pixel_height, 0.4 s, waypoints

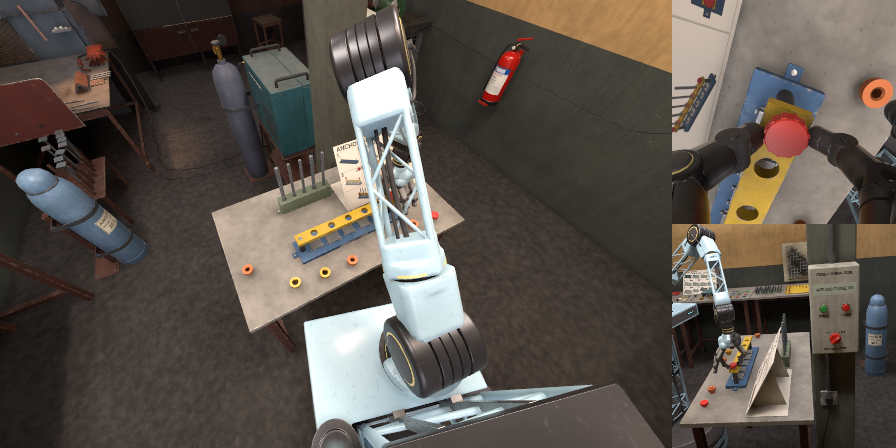R 237 797 716, 0 100 0, 72 0 -69, 35, tips 0 -29 175, 30 96 176, 0 30 178, -30 95 176. Camera 929, 0 82 58, 100 0 0

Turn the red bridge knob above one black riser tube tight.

R391194133500406501512t500494500i500520489m500505500r500520489
